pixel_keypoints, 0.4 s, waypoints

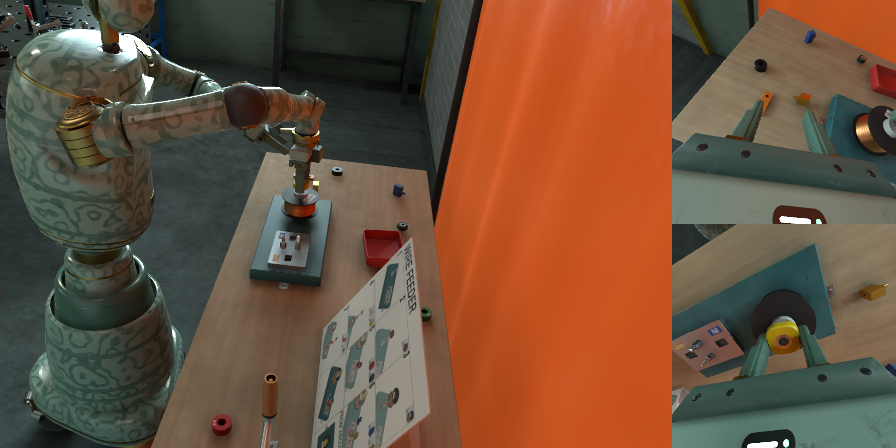R -90 -106 1562, -9 84 54, 24 -51 83, 42. L -155 -230 1734, 72 52 46, 14 54 -83, 56. Base. Camera 886, 9 -84 -54

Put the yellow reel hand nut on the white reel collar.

R468378500455447500475433500 L415345500 B500501501
